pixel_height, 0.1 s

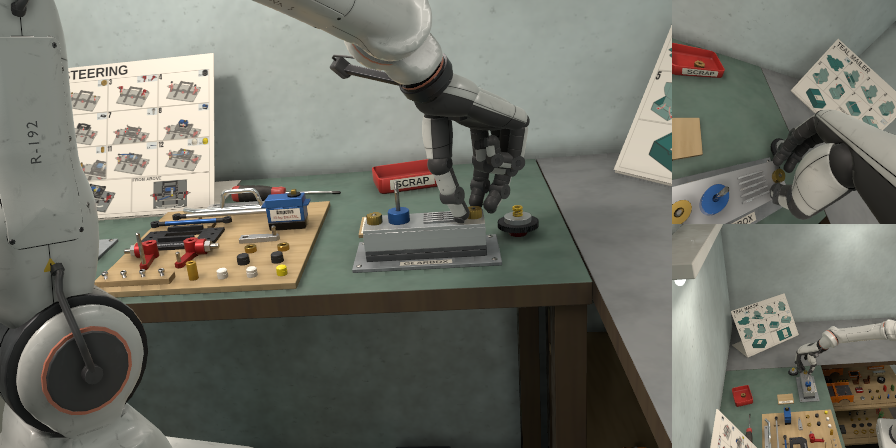R 147 325 932, 3 100 1, 79 -3 61, 26, tips 18 43 176, 34 90 178, 9 91 178, -14 59 84, -31 58 76. Base. Camera 400, -4 34 94, 99 11 0

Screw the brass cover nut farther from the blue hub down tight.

R468192088500498500509t504494500i499503500m500503500r500499503l501498505 B500500500
